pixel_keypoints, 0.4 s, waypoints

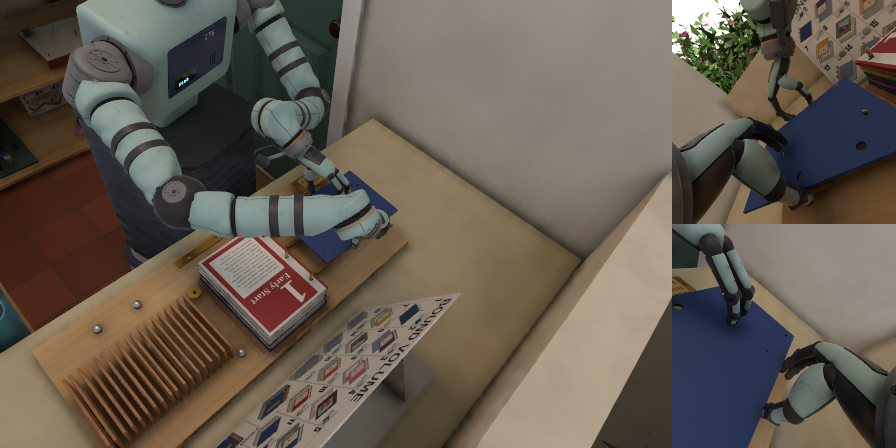R 63 29 973, -18 55 82, 77 -44 46, 45, tips 12 11 104, 18 68 105, 4 68 105. L -17 -63 1022, 17 71 68, -88 -20 43, 62, tips 12 -1 104, 18 -76 105, 4 -76 105. Base. Camera 858, 10 -61 -78

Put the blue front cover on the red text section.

R539457450511519456537501455t505500500i501499501m500500500 L480369462478436462504446464t503490500i500500500m500500500 B500500500
